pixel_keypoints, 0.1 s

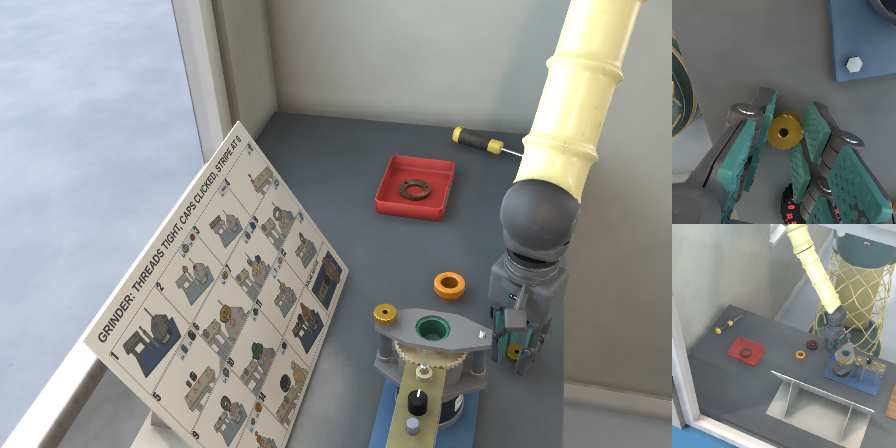R 244 167 936, 5 78 63, -76 -38 53, 23. Base. Camera 760, -5 -78 -63

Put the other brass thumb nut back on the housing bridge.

R693560477689666485676655472 B500500500
